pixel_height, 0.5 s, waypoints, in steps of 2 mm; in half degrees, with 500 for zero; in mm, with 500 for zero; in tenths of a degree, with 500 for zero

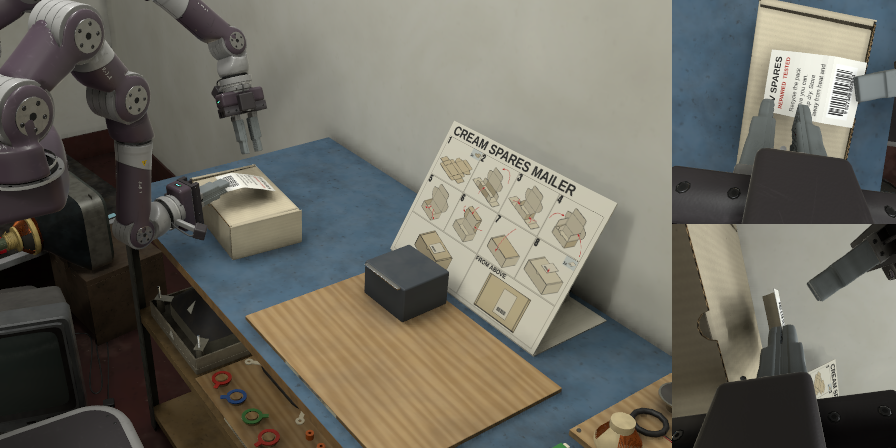R -234 787 1509, 67 -4 74, -3 -100 -2, 0. L -177 733 1591, 22 91 -36, -88 2 -47, 19. Base. Camera 1673, 0 50 86, 100 -1 0

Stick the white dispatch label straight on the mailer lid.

R221186443500500500499 L250146470500500500500 B500500500
